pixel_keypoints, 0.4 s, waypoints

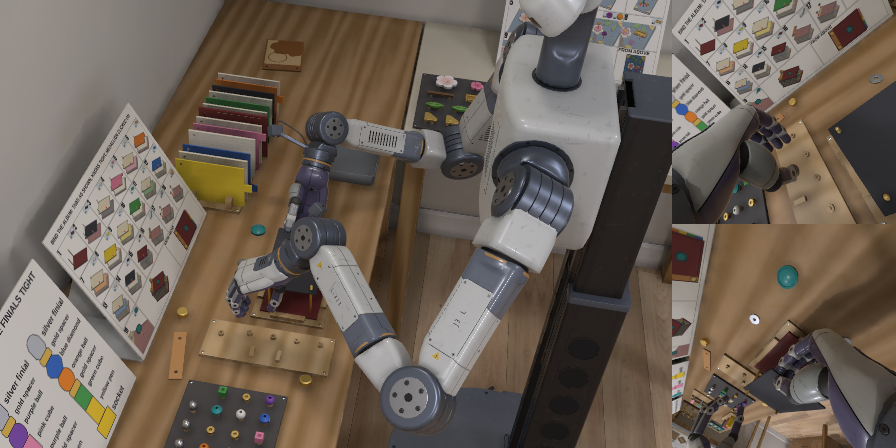R -94 9 1847, -25 72 -64, -13 63 76, 0, tips 16 42 123, 20 56 125, 5 55 125, -12 53 122, -28 54 109. L -140 144 1687, -6 75 66, 98 15 -9, 31, tips 15 -24 125, 21 -70 126, 4 -70 126, -12 -70 122, -28 -72 110. Base. Camera 1325, 6 -75 -66

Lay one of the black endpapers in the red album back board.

R468456508452514508452523508t500501500i500499500l500501500 L422545500435620500410613500t500500500i500501500m500500500r500500500l500500500 B500500500
